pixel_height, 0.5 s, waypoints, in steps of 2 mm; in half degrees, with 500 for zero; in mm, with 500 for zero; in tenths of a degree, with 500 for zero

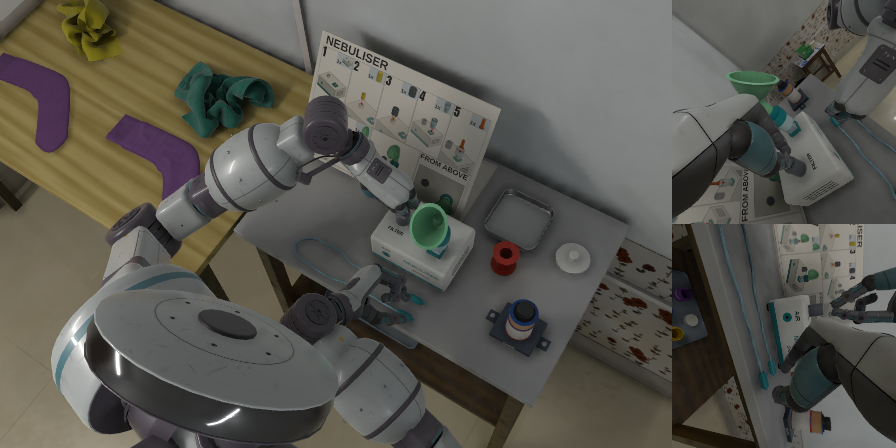R 2 1390 558, 70 71 -12, 23 -6 97, 13, tips 22 34 153, 23 81 155, 9 54 93. L 5 1284 724, 19 98 11, -80 9 59, 0, tips 21 -50 153, 26 -67 155, 9 -54 85. Base. Camera 2220, -8 88 47, 100 9 0

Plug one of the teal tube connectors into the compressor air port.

R401312398500500501501t500501500i500500500m500500500 L397208468500500500500t500497499i500503499m500500500 B500500500
